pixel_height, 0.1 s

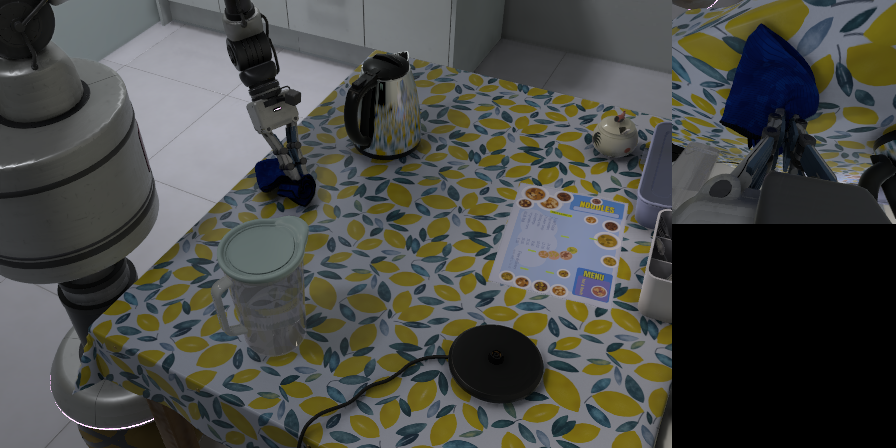R -135 915 1164, 30 84 -46, 84 1 55, 5. Camera 949, -4 68 74, 100 6 0

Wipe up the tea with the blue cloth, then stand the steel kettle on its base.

R308170030501500499495
